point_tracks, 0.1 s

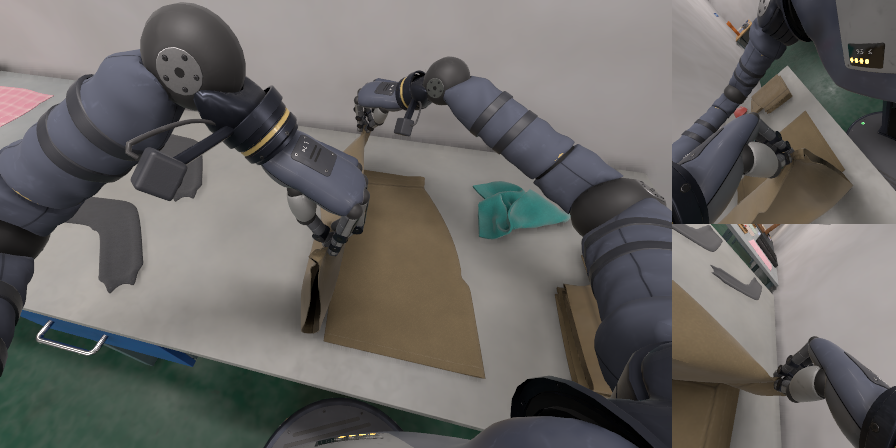R 67 -227 675, -11 28 95, -84 -53 6, 0, tips 15 39 125, 22 53 126, 4 49 127, -12 47 122, -28 49 110. L -6 22 355, 2 62 78, -97 -16 16, 0, tips 14 -44 123, 22 -51 126, 5 -45 124, -12 -47 122, -28 -49 109. Base. Head -12 52. Camera 1356, 0 -62 -79
0: (376.6, 87.5, 0.560)
1: (367.5, 127.3, 0.674)
2: (360.2, 122.8, 0.675)
3: (0.015, 0.039, 0.125)
4: (0.022, 0.053, 0.126)
5: (0.004, 0.049, 0.127)
6: (-0.012, 0.047, 0.122)
7: (-0.028, 0.049, 0.110)
10: (324.9, 164.2, 0.261)
11: (322.1, 239.6, 0.356)
12: (338.0, 242.5, 0.353)
13: (0.014, -0.044, 0.123)
14: (0.022, -0.051, 0.126)
15: (0.005, -0.045, 0.124)
16: (-0.012, -0.047, 0.122)
17: (-0.028, -0.049, 0.109)
base: (0.000, 0.000, 0.000)
head: (-0.209, 0.907)

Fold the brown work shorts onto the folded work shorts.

0: (387.4, 89.7, 0.560)
1: (375.7, 129.1, 0.674)
2: (368.4, 124.6, 0.674)
3: (0.017, 0.064, 0.115)
4: (0.020, 0.037, 0.120)
5: (0.005, 0.041, 0.122)
6: (-0.012, 0.048, 0.122)
10: (359.5, 175.3, 0.262)
11: (347.5, 247.5, 0.358)
12: (363.6, 250.4, 0.355)
13: (0.022, -0.083, 0.098)
14: (0.018, -0.024, 0.111)
15: (0.005, -0.036, 0.118)
16: (-0.012, -0.048, 0.122)
head: (-0.207, 0.906)
